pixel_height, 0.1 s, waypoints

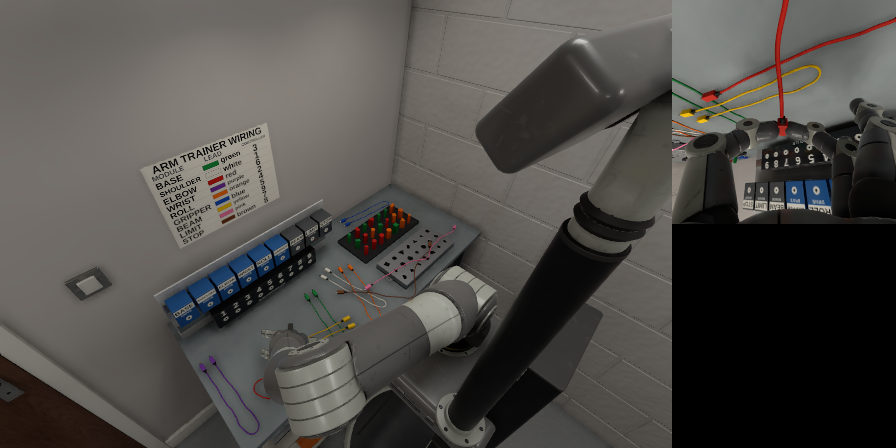R -165 999 520, -10 83 55, -100 -8 -6, 6, tips 0 -18 156, 30 94 176, 0 11 161, -30 94 176. Base. Camera 1084, -1 67 74, 100 2 0

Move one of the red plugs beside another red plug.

R302349061495498507494t500516490i500500501m500474483r500499500
